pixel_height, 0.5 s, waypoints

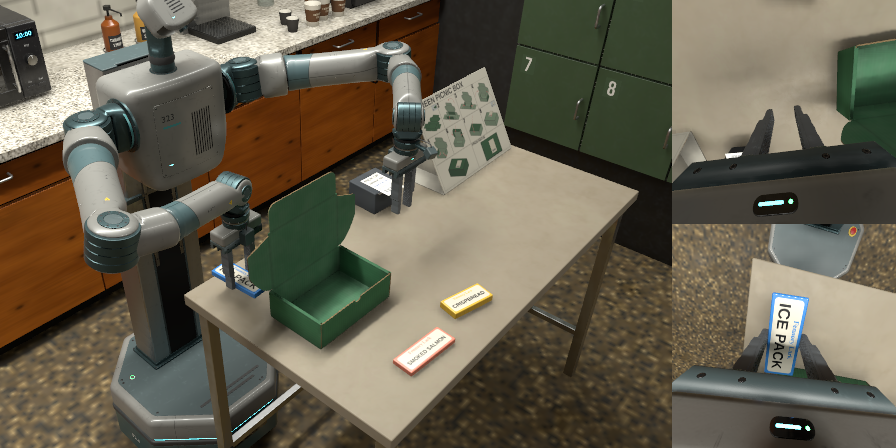R -230 1082 1318, -1 100 0, 61 0 79, 58. L 184 993 1516, 0 100 0, -67 0 -74, 38. Base. Camera 1155, 0 57 82, 100 -1 0

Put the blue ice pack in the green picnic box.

R236272093500499500498 L404205159500493500503 B500500499
